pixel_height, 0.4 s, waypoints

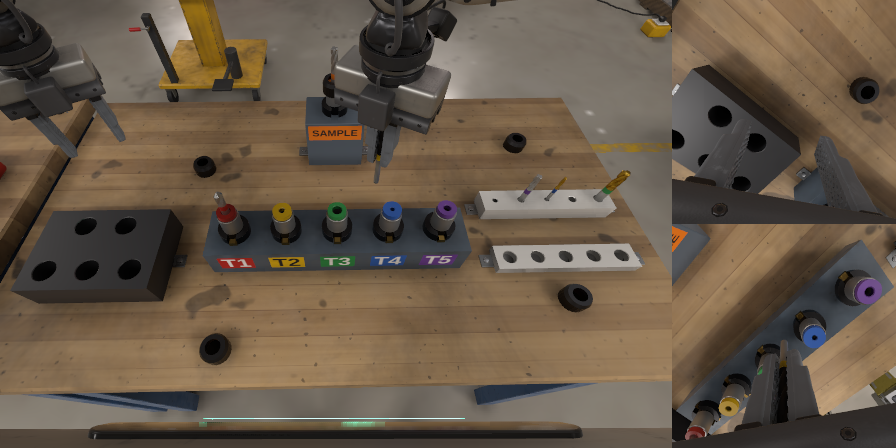R 58 315 313, 1 100 0, 88 -1 -48, 7. L -364 346 374, 0 100 0, 87 0 50, 58. Base. Head 0 57. Camera 518, 0 84 54, 100 0 0

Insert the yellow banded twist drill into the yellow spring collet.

R271169207500500501493 L092139172 B500500500 E500500
